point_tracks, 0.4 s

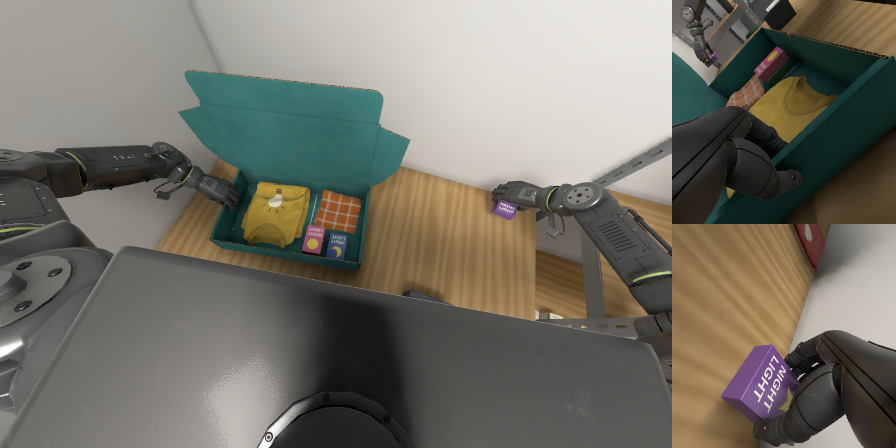R 521 -64 683, 34 11 94, -80 -49 35, 51, tips 13 7 105, 17 69 105, 3 71 105, -11 71 102, -23 67 91. L -340 -59 710, 4 41 91, -98 -18 12, 5, tips 13 -31 104, 18 -49 105, 3 -49 104, -11 -48 102, -23 -47 91. Base. Camera 1491, 0 -41 -91
0: (523.8, 192.8, 0.571)
1: (518.5, 207.5, 0.671)
2: (493.8, 196.9, 0.696)
3: (0.013, 0.007, 0.105)
4: (0.017, 0.069, 0.105)
5: (0.003, 0.071, 0.105)
6: (-0.011, 0.071, 0.102)
7: (-0.023, 0.067, 0.091)
10: (206.4, 182.4, 0.601)
11: (224.0, 203.6, 0.712)
12: (231.3, 205.0, 0.709)
13: (0.013, -0.031, 0.104)
14: (0.018, -0.049, 0.105)
15: (0.003, -0.049, 0.104)
16: (-0.011, -0.048, 0.102)
17: (-0.023, -0.047, 0.091)
base: (0.000, 0.000, 0.000)

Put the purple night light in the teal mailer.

0: (488.5, 186.2, 0.556)
1: (484.7, 200.2, 0.660)
2: (465.5, 192.4, 0.678)
3: (0.013, 0.024, 0.103)
4: (0.017, 0.059, 0.105)
5: (0.003, 0.064, 0.104)
6: (-0.011, 0.069, 0.102)
7: (-0.023, 0.066, 0.091)
10: (206.2, 182.3, 0.600)
11: (224.7, 203.6, 0.711)
12: (230.4, 204.7, 0.708)
13: (0.013, -0.045, 0.098)
14: (0.017, -0.042, 0.103)
15: (0.004, -0.045, 0.102)
16: (-0.011, -0.047, 0.102)
17: (-0.023, -0.046, 0.091)
